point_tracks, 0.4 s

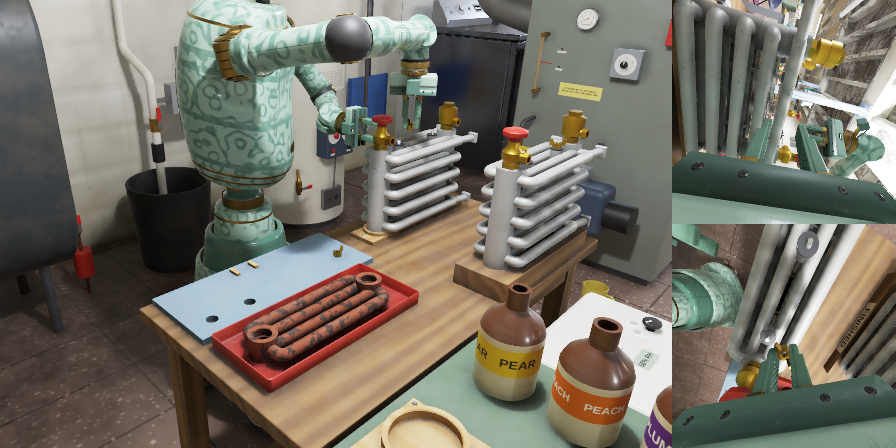R 186 -251 1366, -1 91 41, 99 7 -12, 16. L 126 -258 1556, 70 31 -65, 3 -91 -40, 34. Base. Camera 631, 2 -91 -42
0: (413.0, 73.0, 1.317)
1: (402.4, 122.0, 1.368)
2: (416.9, 122.7, 1.364)
10: (349.2, 124.0, 1.633)
11: (380.0, 122.8, 1.545)
12: (378.8, 141.4, 1.567)
base: (0.000, 0.000, 0.000)

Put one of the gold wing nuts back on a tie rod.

0: (402.2, 72.6, 1.327)
1: (394.9, 121.3, 1.378)
2: (402.9, 121.7, 1.376)
10: (349.2, 124.0, 1.633)
11: (380.1, 122.8, 1.545)
12: (378.8, 141.4, 1.566)
